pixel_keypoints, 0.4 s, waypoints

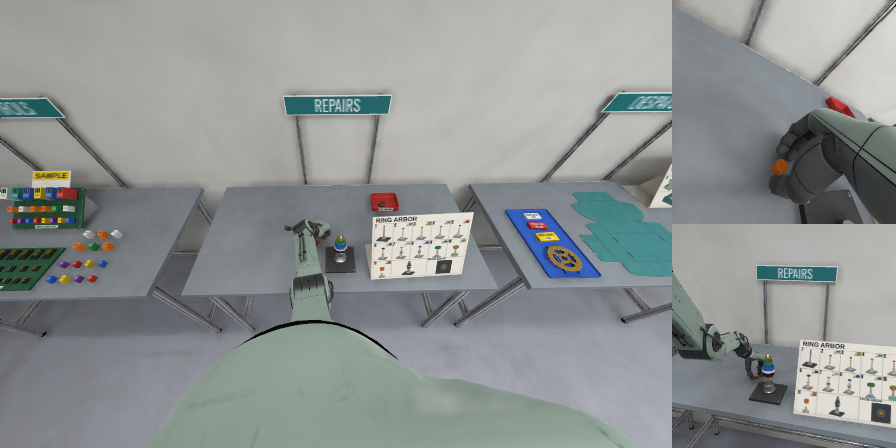R -87 77 1137, 0 63 78, 46 -69 56, 34, tips 20 31 148, 31 83 150, 8 83 149, -13 48 79. Base. Head -18 51. Camera 954, 0 -63 -78

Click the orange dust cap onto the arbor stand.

R480500501480526505484518498t500503499i499497499m500497499r500500500 B500500500
